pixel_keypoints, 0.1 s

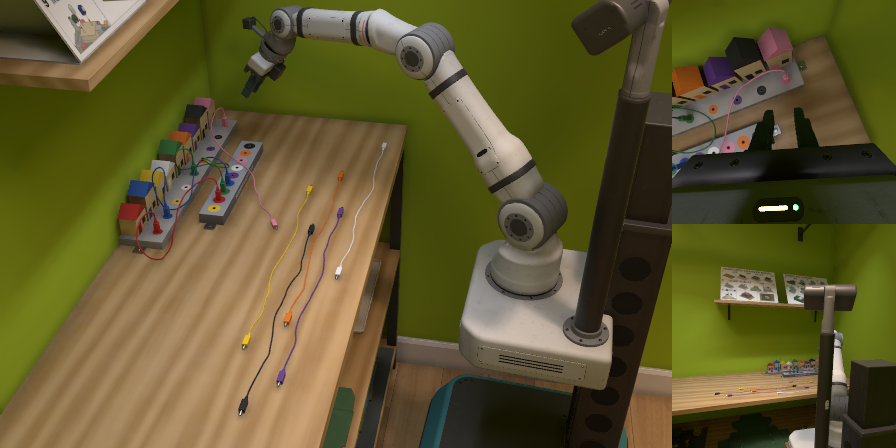R -210 -330 2115, -46 58 67, 46 -49 74, 25. Base. Camera 1080, -1 -82 -57

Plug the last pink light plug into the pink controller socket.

R435233476416301473428293474 B500500500
